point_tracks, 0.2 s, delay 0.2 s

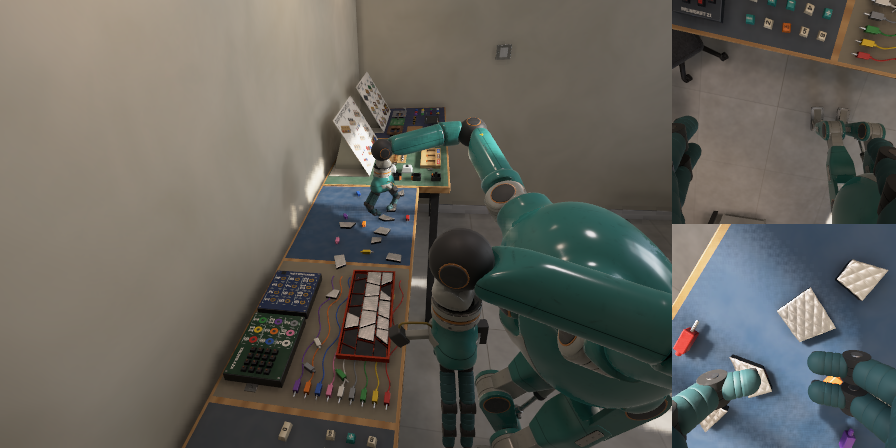R 168 -42 1441, 7 86 51, -87 31 -39, 32, tips 0 -25 130, 12 24 131, -12 24 131. L 162 240 584, 8 85 52, 5 -52 85, 126, tips 0 75 145, 12 -74 147, -12 -74 147. Base. Camera 786, -8 -85 -52
0: (381.6, 180.7, 1.380)
1: (387.9, 209.1, 1.451)
2: (376.1, 213.4, 1.431)
3: (0.000, -0.025, 0.130)
4: (0.012, 0.024, 0.131)
5: (-0.012, 0.024, 0.131)
10: (452.6, 329.3, 0.522)
11: (438.4, 348.6, 0.646)
12: (456.8, 437.5, 0.522)
13: (0.000, 0.075, 0.145)
14: (0.012, -0.074, 0.147)
15: (-0.012, -0.074, 0.147)
base: (0.000, 0.000, 0.000)

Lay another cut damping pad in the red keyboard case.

0: (382.6, 182.4, 1.439)
1: (387.6, 208.8, 1.516)
2: (378.7, 214.4, 1.486)
10: (452.4, 329.2, 0.522)
11: (438.3, 348.6, 0.646)
12: (456.7, 437.4, 0.522)
